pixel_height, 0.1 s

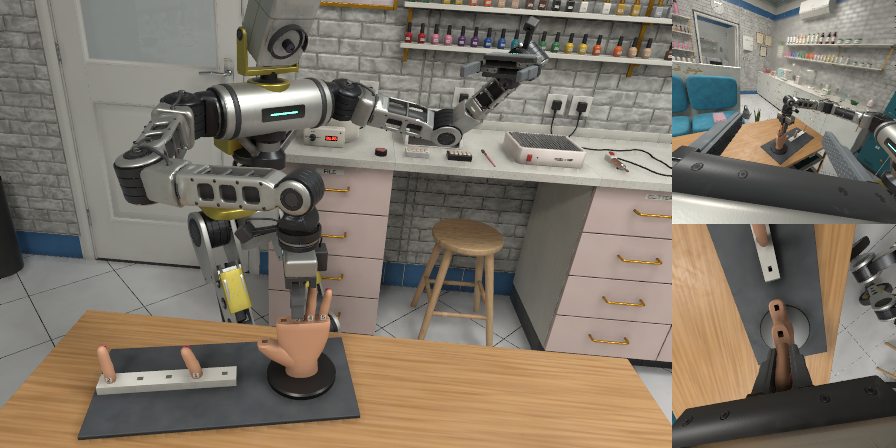R -37 492 671, 0 100 0, -15 0 99, 17. L 328 153 1035, -64 7 -76, -76 7 65, 110. Base. Camera 651, 3 45 89, 100 -6 0

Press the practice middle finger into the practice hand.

R296305162500500500483 L491072498 B500500500
